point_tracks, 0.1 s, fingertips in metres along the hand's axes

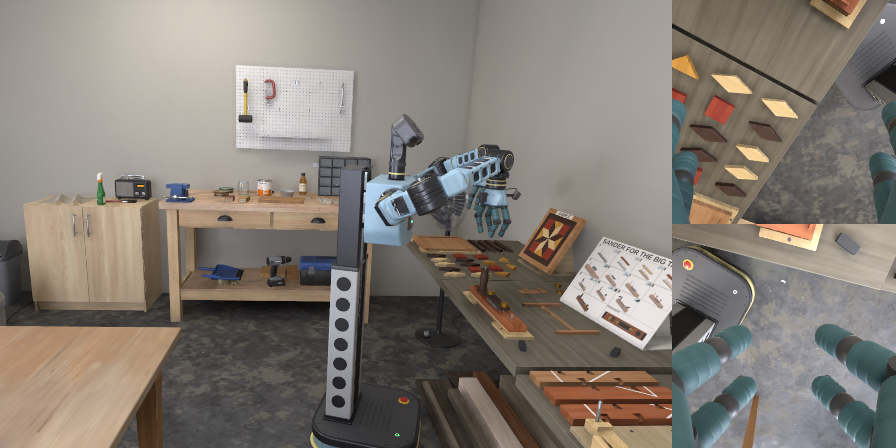R 490 21 1471, -4 98 21, 31 21 -93, 37, tips 18 -26 131, 19 26 131, -19 26 131, -19 -26 131. L 616 -76 1948, -4 98 21, -84 8 -53, 112, tips 18 66 131, 19 -66 131, -19 -66 131, -19 66 131. Base. Camera 660, 4 -98 -21
0: (494.2, 192.0, 1.446)
1: (484.6, 227.6, 1.498)
2: (495.6, 231.7, 1.445)
3 thumb: (0.018, -0.026, 0.131)
4 index: (0.019, 0.026, 0.131)
5 middle: (-0.019, 0.026, 0.131)
6 ring: (-0.019, -0.026, 0.131)
10: (485.2, 176.1, 1.923)
11: (471.4, 205.7, 1.912)
12: (492.7, 203.8, 1.983)
13 thumb: (0.018, 0.066, 0.131)
14 index: (0.019, -0.066, 0.131)
15 middle: (-0.019, -0.066, 0.131)
16 ring: (-0.019, 0.066, 0.131)
base: (0.000, 0.000, 0.000)

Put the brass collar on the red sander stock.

0: (494.2, 192.2, 1.445)
1: (484.5, 227.8, 1.497)
2: (495.5, 231.9, 1.444)
3 thumb: (0.019, -0.027, 0.131)
4 index: (0.019, 0.027, 0.132)
5 middle: (-0.019, 0.027, 0.131)
6 ring: (-0.019, -0.027, 0.131)
10: (485.2, 176.1, 1.923)
11: (471.4, 205.6, 1.912)
12: (492.6, 203.8, 1.982)
13 thumb: (0.019, 0.066, 0.131)
base: (0.003, 0.008, -0.056)
